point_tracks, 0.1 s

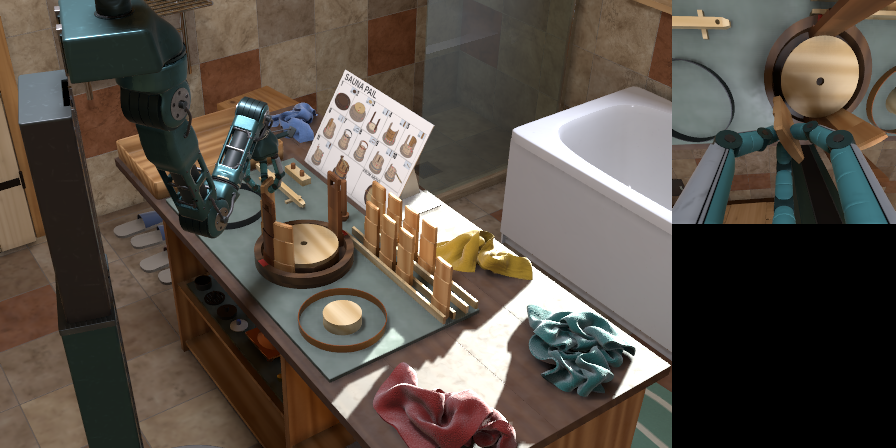R -176 -94 2170, 7 84 53, 5 53 -85, 11, tips 0 -12 150, 15 8 152, -10 6 150. Base. Camera 2184, -1 -83 -56
0: (258.0, 142.0, 2.106)
1: (264.0, 182.1, 2.183)
2: (263.7, 188.3, 2.157)
3: (0.000, -0.012, 0.150)
4: (0.015, 0.008, 0.152)
5: (-0.010, 0.006, 0.150)
base: (0.000, 0.000, 0.000)

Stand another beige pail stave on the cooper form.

0: (258.0, 145.9, 2.107)
1: (264.5, 186.2, 2.182)
2: (264.4, 190.4, 2.165)
3: (0.001, -0.009, 0.148)
4: (0.000, 0.000, 0.143)
5: (-0.002, 0.008, 0.147)
